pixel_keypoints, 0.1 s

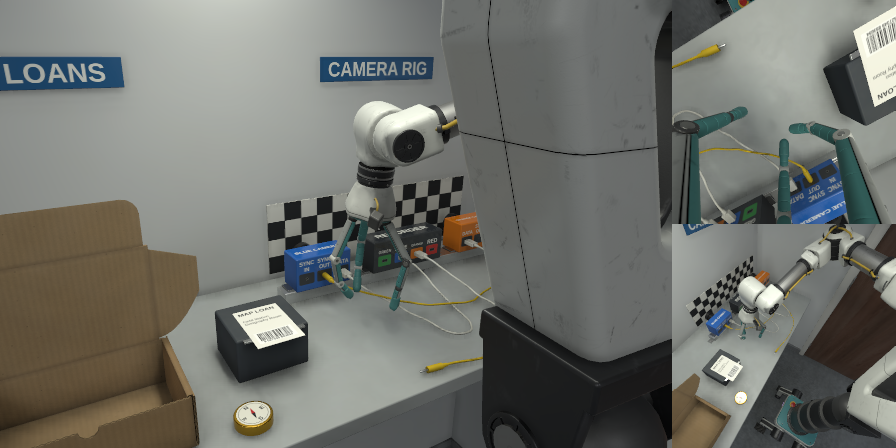R 39 118 883, -11 92 38, -87 -28 41, 53, tips 0 -69 199, 13 8 199, -13 8 199. Base. Camera 481, 1 -94 -33

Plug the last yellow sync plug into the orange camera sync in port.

R537515473549617477511604462i499500500m501500500
